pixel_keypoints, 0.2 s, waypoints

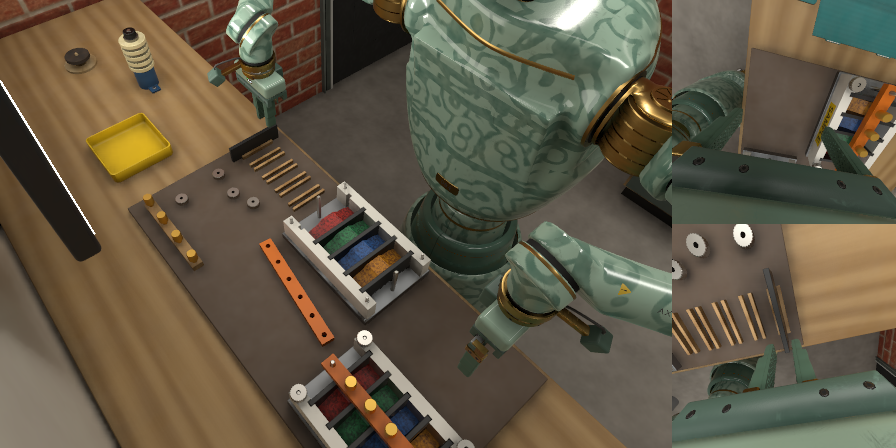R -149 -230 1023, 0 57 82, -64 -63 44, 23. L 223 162 670, -1 57 82, -77 52 -37, 110. Base. Camera 1597, 1 -57 -82

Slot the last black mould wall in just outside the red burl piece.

R423277511 L685615500 B500500500
